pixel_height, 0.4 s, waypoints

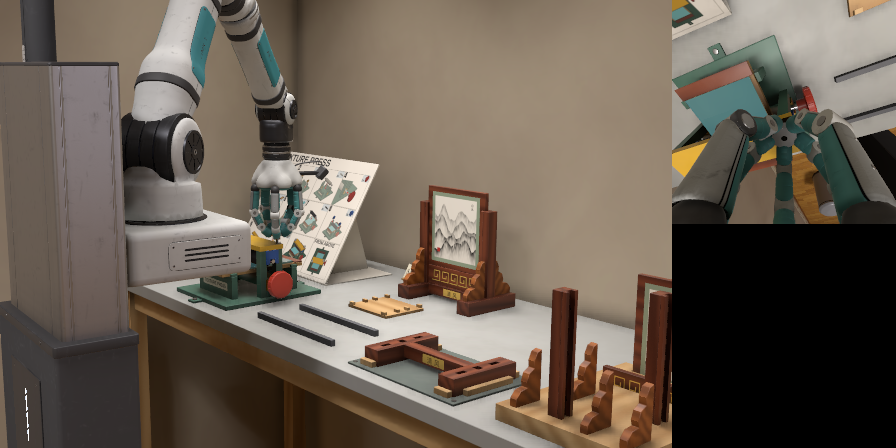R -123 345 1924, 0 100 0, -60 0 -80, 19, tips 0 -16 147, 16 -5 146, 11 15 147, -10 15 147, -17 -5 146. Base. Camera 494, 0 17 99, 100 0 0

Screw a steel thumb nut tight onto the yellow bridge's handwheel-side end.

R276232143500500500485t500516491i482503489m483483486r513481486l518510488 B500500500
